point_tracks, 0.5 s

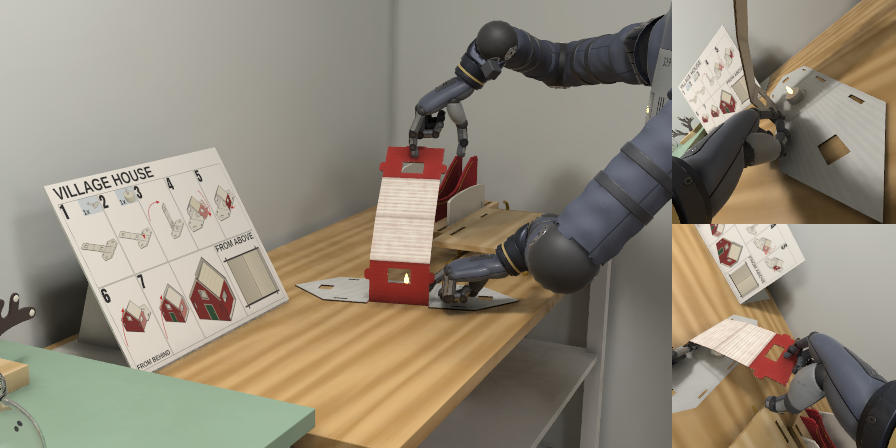R 187 -136 1767, 3 92 38, -100 1 6, 46, tips 15 5 125, 15 88 125, 6 43 75, -10 40 66, -21 39 59. L 203 156 1667, -29 91 30, 92 35 -20, 0, tips 33 -78 95, 29 -110 121, 5 -40 64, -10 -38 59, -22 -37 55. Base. Camera 520, 0 -97 -23
0: (436.9, 85.1, 1.721)
1: (454.5, 148.7, 1.765)
2: (418.6, 149.2, 1.769)
3: (0.015, 0.005, 0.125)
4: (0.015, 0.088, 0.125)
5: (0.006, 0.043, 0.075)
6: (-0.010, 0.040, 0.066)
7: (-0.021, 0.039, 0.059)
10: (474.9, 250.6, 1.631)
11: (457.4, 315.2, 1.665)
12: (446.6, 310.9, 1.669)
13: (0.033, -0.078, 0.095)
14: (0.029, -0.110, 0.121)
15: (0.005, -0.040, 0.064)
16: (-0.010, -0.038, 0.059)
17: (-0.022, -0.037, 0.055)
base: (0.000, 0.000, 0.000)

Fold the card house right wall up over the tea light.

0: (433.4, 97.2, 1.696)
1: (449.7, 158.9, 1.749)
2: (418.5, 158.3, 1.759)
3: (0.015, 0.011, 0.125)
4: (0.015, 0.080, 0.125)
7: (-0.022, 0.039, 0.059)
10: (473.8, 255.2, 1.633)
11: (458.9, 320.6, 1.665)
12: (448.0, 316.7, 1.669)
14: (0.027, -0.091, 0.125)
